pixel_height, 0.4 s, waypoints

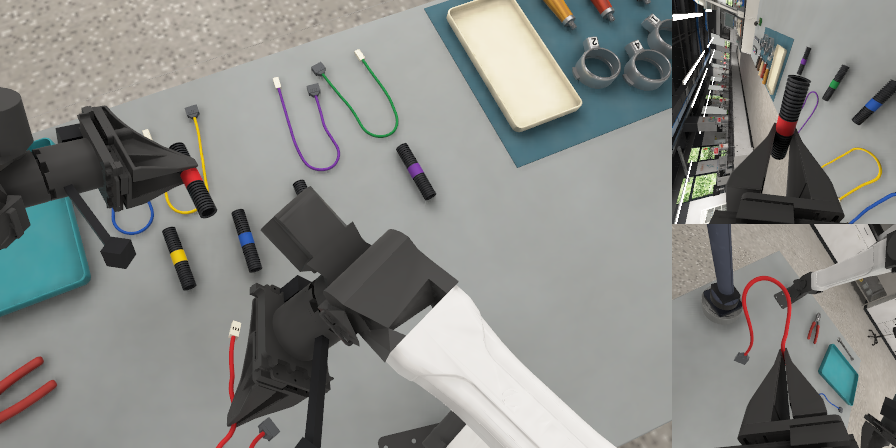R -87 516 -12, -68 63 -39, -73 -64 23, 3. L -173 550 261, 78 40 48, -31 91 -26, 20. Camera 760, 1 94 33, 100 -1 0

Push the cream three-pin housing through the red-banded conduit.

R233410245509508520497 L187182216494512497495
